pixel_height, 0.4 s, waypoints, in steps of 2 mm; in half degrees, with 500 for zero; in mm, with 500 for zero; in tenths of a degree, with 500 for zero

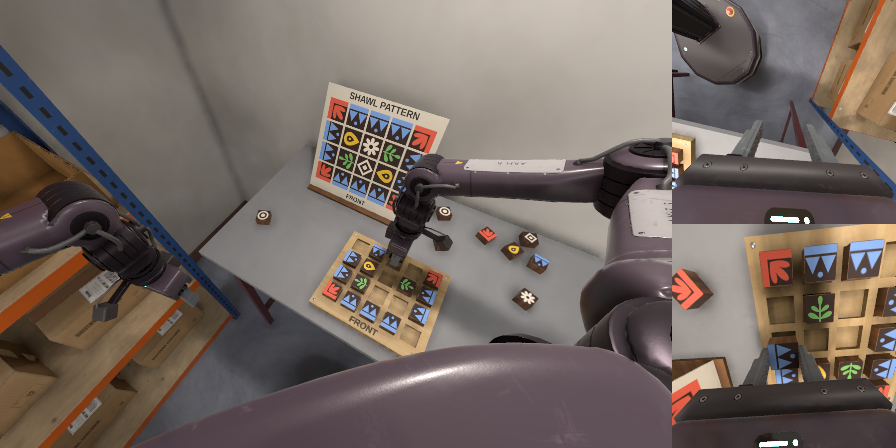R 170 654 365, 1 100 0, -50 0 -87, 39. L -340 573 221, 0 100 0, -94 0 34, 60. Base. Camera 1517, 0 81 58, 100 0 0

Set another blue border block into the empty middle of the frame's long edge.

R396255427509500503490 L178294472
